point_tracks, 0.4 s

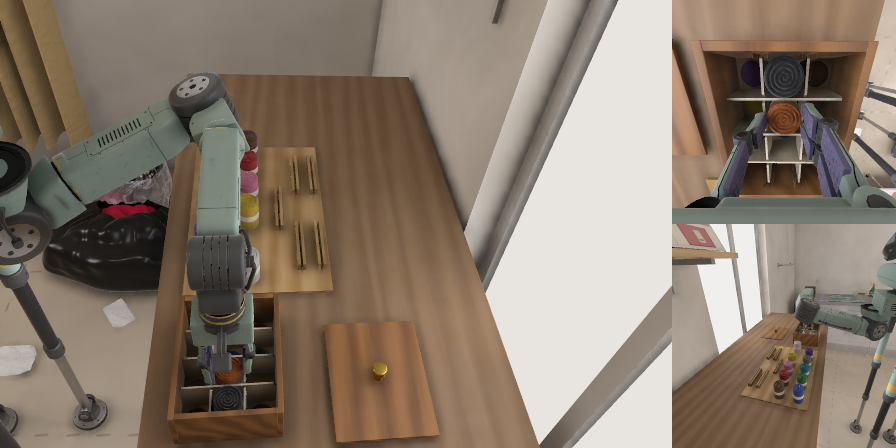R -169 218 883, -8 69 72, -99 2 -13, 45. Base. Camera 887, 8 -69 -72
0: (222.3, 318.9, 0.797)
1: (247.9, 361.7, 0.888)
2: (205.7, 363.9, 0.879)
base: (0.000, 0.000, 0.000)

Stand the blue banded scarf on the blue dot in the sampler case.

0: (222.2, 317.6, 0.795)
1: (252.2, 360.4, 0.886)
2: (201.1, 363.0, 0.875)
